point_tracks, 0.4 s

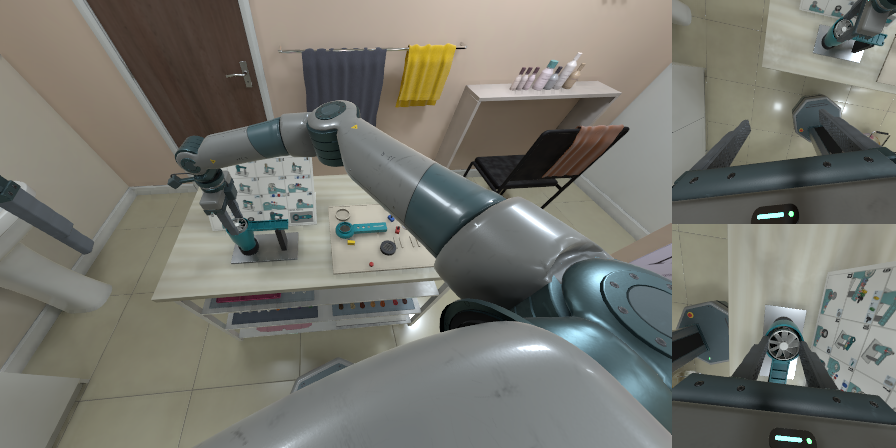R -325 -2 730, 0 61 79, -7 -79 61, 57. L -464 54 337, 0 62 79, 91 -32 25, 128. Base. Head -24 52. Camera 1576, 0 -62 -79
0: (220.2, 196.5, 0.635)
1: (232.8, 232.0, 0.707)
2: (237.5, 213.5, 0.754)
10: (-93.6, 204.9, 0.243)
11: (85.2, 242.3, 0.356)
12: (-38.9, 277.7, 0.319)
base: (0.000, 0.000, 0.000)
head: (-0.416, 0.905)

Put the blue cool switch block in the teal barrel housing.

0: (220.1, 196.2, 0.635)
1: (232.3, 233.1, 0.704)
2: (237.7, 212.2, 0.756)
10: (-93.0, 204.9, 0.243)
11: (85.4, 242.3, 0.356)
12: (-38.7, 277.7, 0.319)
